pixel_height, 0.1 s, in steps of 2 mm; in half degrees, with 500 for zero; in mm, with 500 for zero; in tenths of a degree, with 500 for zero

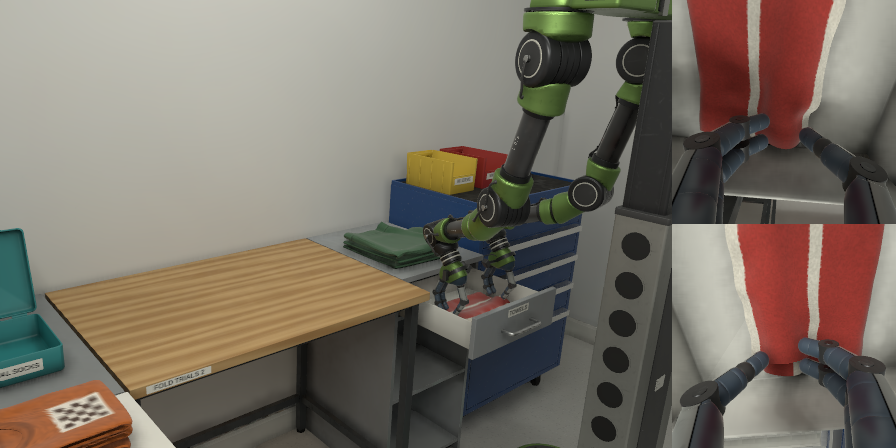R 552 768 1866, -1 100 1, -63 -2 78, 29, tips 0 -24 145, 12 23 146, -12 22 146. L 369 766 1719, -1 100 1, 63 2 -77, 30, tips 0 24 146, 12 -23 147, -12 -23 146. Base. Camera 1497, 1 28 96, 100 -3 0

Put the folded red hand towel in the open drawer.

R496293361500500499501t500500500i500500500m500500500 L448309363500500500501t500501500i500500500m500500501 B500500500
